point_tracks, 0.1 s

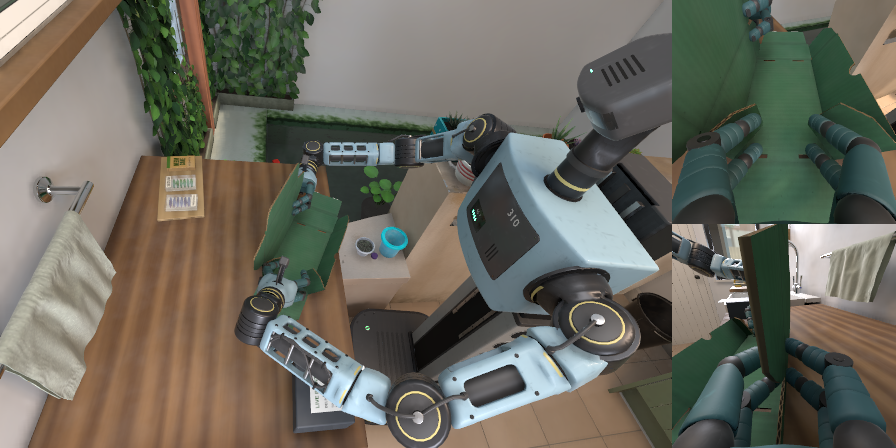R -121 -48 888, -22 80 -56, -96 -27 0, 0, tips 18 -6 130, 19 6 130, -19 7 130, -19 -5 130. L -119 129 795, 12 -21 97, 94 33 -4, 49, tips 18 33 131, 19 -32 131, -19 -32 131, -19 33 131. Base. Camera 743, 18 -62 -76
0: (303.6, 175.5, 0.956)
1: (295.2, 206.9, 0.888)
2: (288.3, 205.0, 0.888)
3: (0.018, -0.006, 0.130)
4: (0.019, 0.006, 0.130)
5: (-0.019, 0.007, 0.130)
6: (-0.019, -0.005, 0.130)
10: (272.7, 295.1, 0.678)
11: (300.3, 279.0, 0.793)
12: (274.7, 269.9, 0.796)
13: (0.018, 0.033, 0.131)
14: (0.019, -0.032, 0.131)
15: (-0.019, -0.032, 0.131)
16: (-0.019, 0.033, 0.131)
base: (0.000, 0.000, 0.000)

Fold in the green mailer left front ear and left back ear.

0: (303.5, 175.6, 0.955)
1: (295.2, 207.6, 0.889)
2: (288.2, 205.7, 0.889)
3: (0.018, 0.018, 0.116)
4: (0.019, -0.031, 0.103)
5: (-0.019, -0.035, 0.088)
6: (-0.019, 0.037, 0.083)
10: (269.5, 300.8, 0.669)
11: (292.5, 281.7, 0.784)
12: (277.4, 276.3, 0.786)
13: (0.018, 0.019, 0.128)
14: (0.019, -0.013, 0.126)
15: (-0.019, -0.012, 0.126)
16: (-0.019, 0.013, 0.126)
